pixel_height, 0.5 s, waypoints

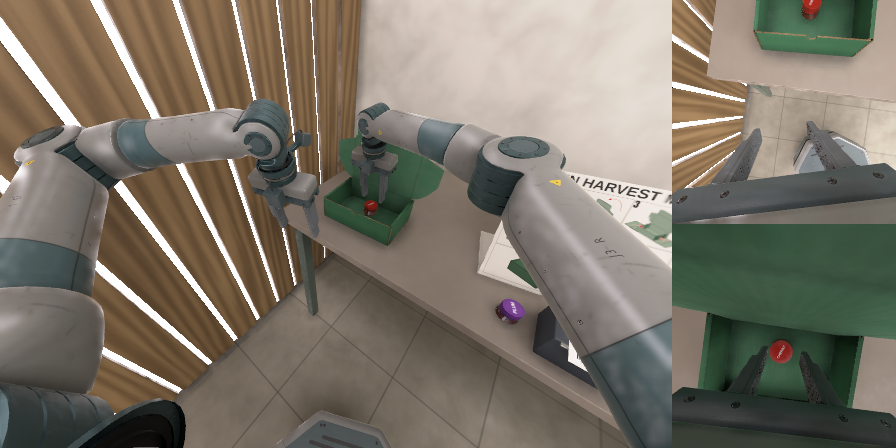R 127 447 636, 11 98 14, 81 -1 -59, 55. L -92 382 409, 8 98 19, 92 0 -39, 78. Base. Head 13 42. Camera 527, 0 67 74, 100 0 0

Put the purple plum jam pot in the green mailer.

R402197137495474502502 L298226145500500500500 B500500500
